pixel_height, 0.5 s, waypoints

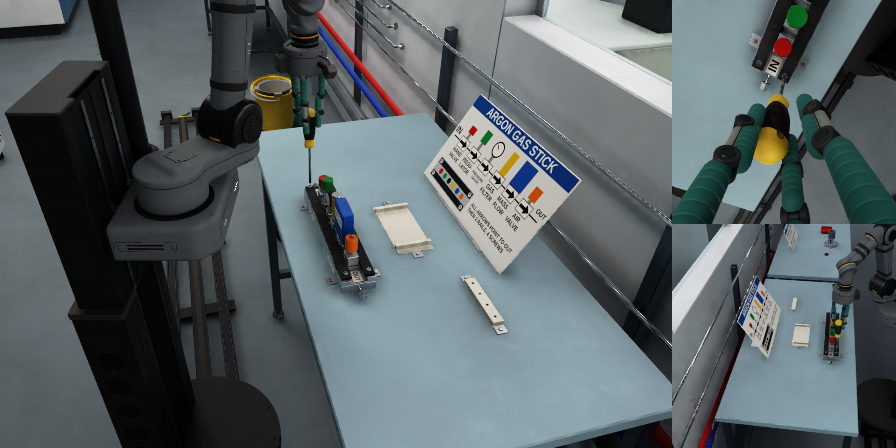R -70 616 1263, 0 100 1, -13 1 -99, 37. Base. Camera 846, 0 59 81, 100 0 0

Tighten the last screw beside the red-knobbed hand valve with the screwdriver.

R307126220500500500491 B500500500
